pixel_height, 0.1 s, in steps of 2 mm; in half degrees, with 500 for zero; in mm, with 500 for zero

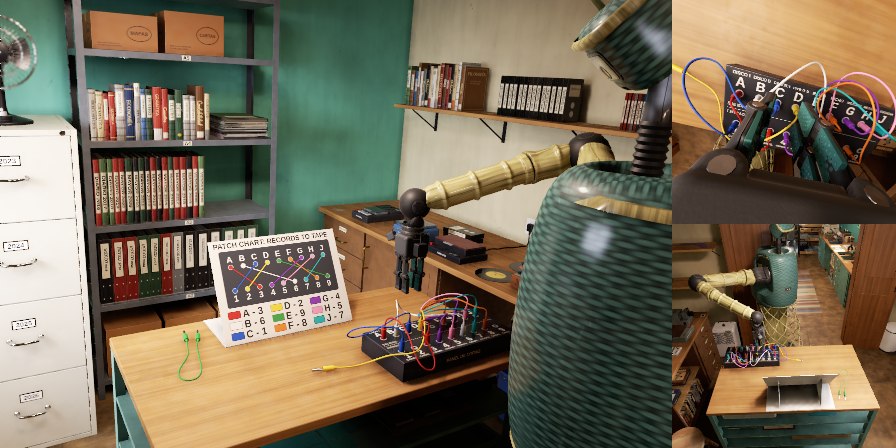R 234 562 1471, 1 100 -1, 87 0 50, 31. Camera 1575, 1 26 97, 100 -5 0

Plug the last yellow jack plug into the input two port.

R398281514512476509502
